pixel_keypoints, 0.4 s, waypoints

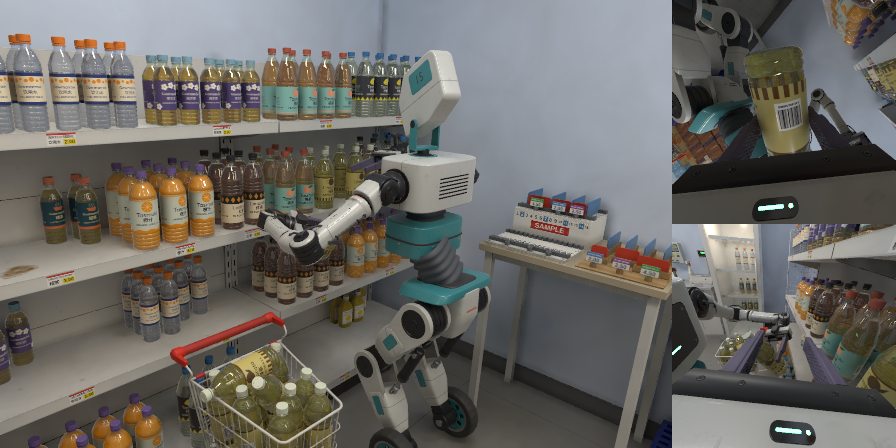R 95 -213 1867, -77 37 -52, -60 -16 78, 75. L -14 34 1783, 87 17 47, -27 -63 73, 81. Base. Camera 1423, 3 -96 -28

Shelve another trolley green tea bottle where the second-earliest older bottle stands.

R542406482533421475514417468 L476492505503484500511499500 B500500500
